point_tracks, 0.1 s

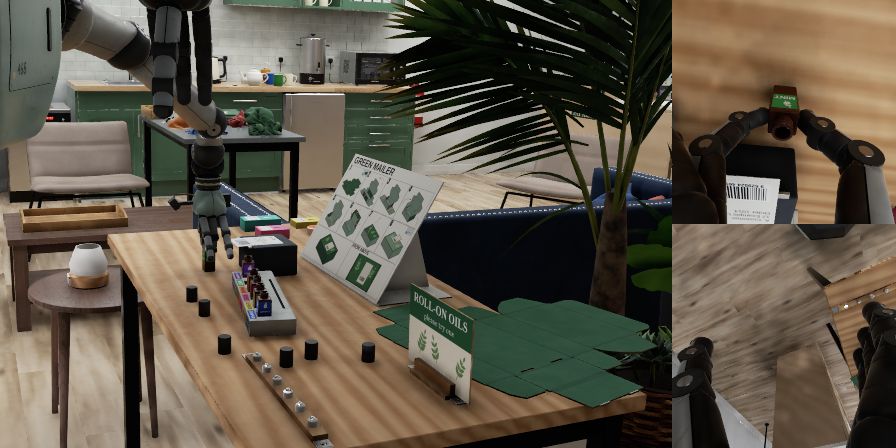R -165 -131 847, -4 97 22, -5 -22 97, 126, tips 0 -75 145, 23 74 147, 0 74 147, -23 74 147. L -304 60 1980, -3 98 21, -42 -20 88, 21, tips 0 19 144, 23 -98 133, 0 -19 146, -23 -97 133. Base. Camera 566, 3 -97 -22
0: (172.9, -28.1, 0.820)
1: (162.5, 100.1, 0.776)
2: (182.9, 89.6, 0.918)
3: (0.000, -0.075, 0.145)
4: (0.023, 0.074, 0.147)
5: (0.000, 0.074, 0.147)
6: (-0.023, 0.074, 0.147)
10: (207.3, 198.6, 1.955)
11: (205.2, 246.1, 1.998)
12: (210.0, 250.1, 1.962)
13: (0.000, 0.019, 0.144)
14: (0.023, -0.098, 0.133)
15: (0.000, -0.019, 0.146)
16: (-0.023, -0.097, 0.133)
base: (0.000, 0.000, 0.000)

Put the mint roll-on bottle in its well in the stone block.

0: (172.7, -28.2, 0.820)
1: (162.4, 100.2, 0.776)
2: (182.8, 89.5, 0.918)
10: (207.1, 198.5, 1.955)
11: (205.9, 246.8, 1.992)
12: (209.0, 249.3, 1.969)
13: (0.000, 0.008, 0.140)
14: (0.023, -0.092, 0.138)
15: (0.000, -0.001, 0.139)
16: (-0.023, -0.091, 0.138)
